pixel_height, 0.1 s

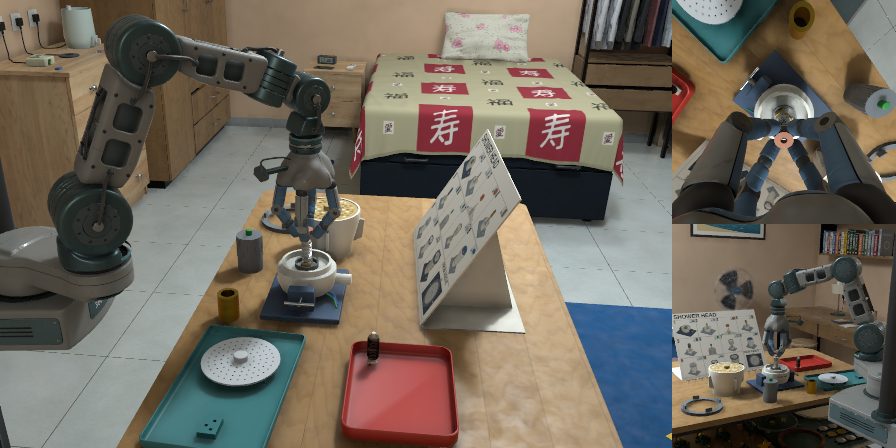R -50 528 1134, 0 100 0, 12 0 99, 21, tips 0 -20 156, 19 0 157, 0 20 157, -20 0 157. Base. Camera 675, 0 41 91, 100 -1 0

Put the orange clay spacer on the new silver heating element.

R305231144500500501485t500504499i494500497m500493497r507500497
